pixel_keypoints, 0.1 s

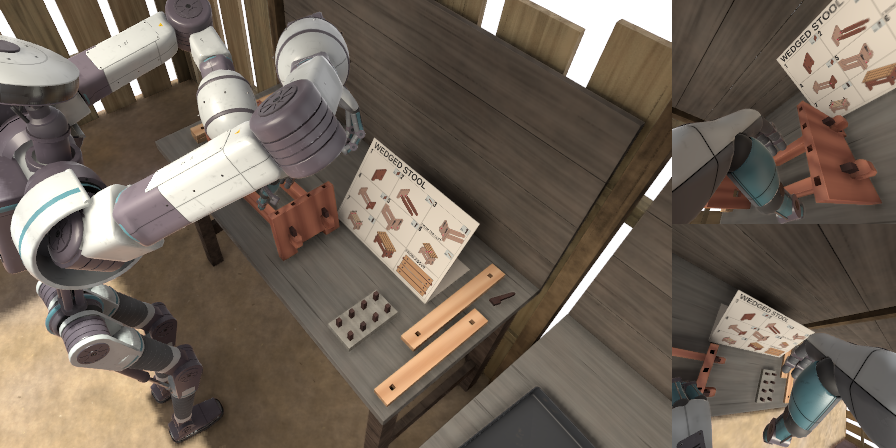R -24 -207 1261, -31 89 35, 92 19 33, 87, tips 22 2 154, 30 109 155, 6 110 155. L -175 -91 1465, -19 47 86, -59 64 -48, 83, tips 22 -2 154, 30 -106 155, 6 -106 154. Base. Camera 1323, 0 -61 -79

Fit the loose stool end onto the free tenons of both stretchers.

R504305502472368504506382500t499508500i500490500m500489500 L437394525425447521440419520t500493500i500511500m500511500 B500500500
